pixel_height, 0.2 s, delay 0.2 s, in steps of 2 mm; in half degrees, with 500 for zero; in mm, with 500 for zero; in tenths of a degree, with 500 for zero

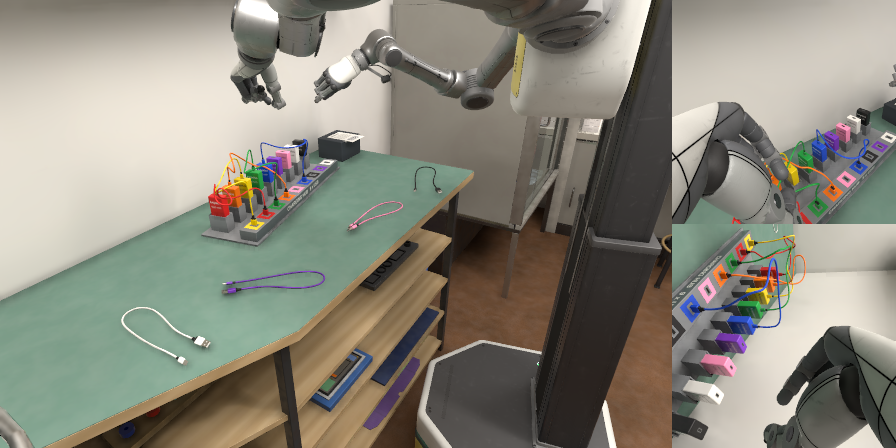R -56 297 1365, -61 65 46, -60 0 -80, 11, tips 15 31 134, 16 70 136, 7 47 80, -11 43 71. L -145 212 928, 25 90 36, 72 8 -69, 2, tips 18 -37 121, 19 -64 122, 7 -47 79, -11 -43 70. Base. Camera 1373, -2 48 88, 100 4 0

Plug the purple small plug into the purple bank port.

R321097538500500500499t500500500i500500500m500500500r500500500 L274114578490530514504t499502501i499497502m500500501r500500502 B500500500
